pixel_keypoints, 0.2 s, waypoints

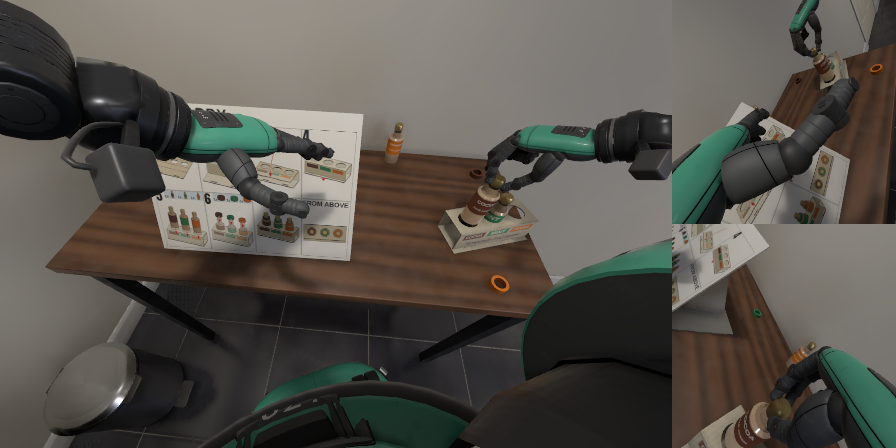R 308 -84 458, -17 49 86, -66 -71 27, 14, tips 15 29 124, 24 58 126, 6 60 125, -10 43 56, -22 42 51. L -90 -41 336, 7 53 85, -77 57 -29, 82, tips 116 -44 45, 27 -143 97, 3 -139 116, -7 -127 114, -17 -39 55. Base. Camera 487, 3 -60 -80

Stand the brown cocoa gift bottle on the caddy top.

R717364521662445521653434513t503522492i498488496m500492496r500500500l500500500 L399339500404485502464428498t500500499i500500500m496501501r504500499l500500500 B500500500
